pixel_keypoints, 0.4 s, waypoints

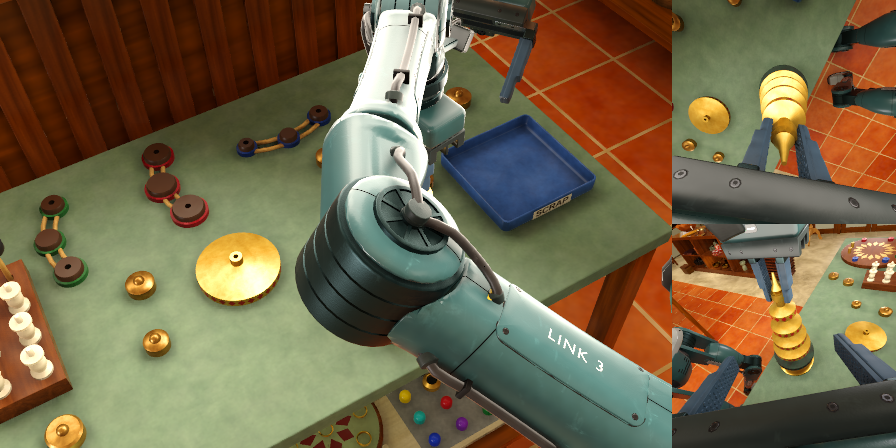R 143 -171 919, -35 93 -10, -90 -30 31, 110. L 80 -54 855, 6 64 77, 61 59 -53, 27. Base. Camera 891, -5 -64 -77

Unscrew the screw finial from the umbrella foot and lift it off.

R652147500673302500568262500 L573298498580428509562420486 B500500500
